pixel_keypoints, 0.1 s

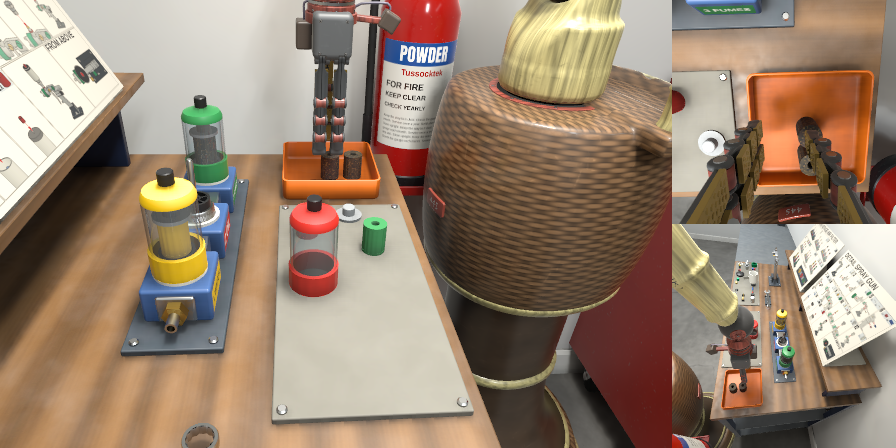R -14 -136 764, -5 84 53, -9 -53 84, 43. Camera 1242, 3 -85 -53

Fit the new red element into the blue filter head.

R486252434485393437482368442
